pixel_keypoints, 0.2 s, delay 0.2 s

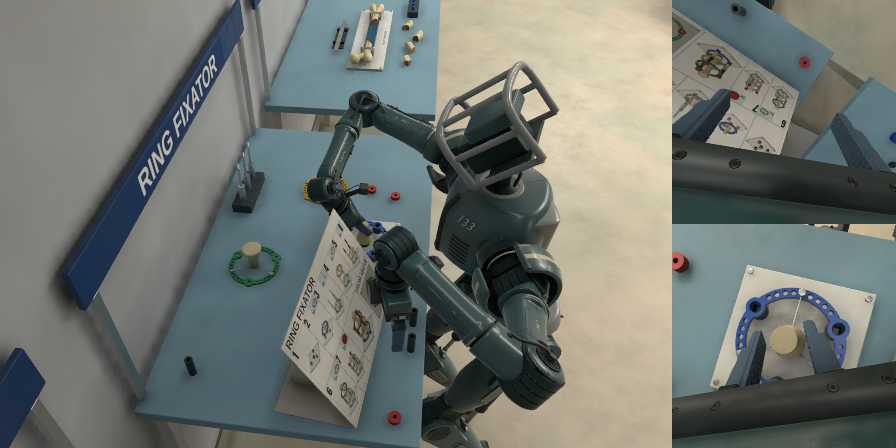R 81 6 1674, 57 46 68, 33 64 -70, 42. L 109 191 1166, 3 72 69, 13 69 -72, 110. Base. Camera 1245, -3 -72 -69

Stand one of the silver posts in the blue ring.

R498441484521468479525486482 B500500500
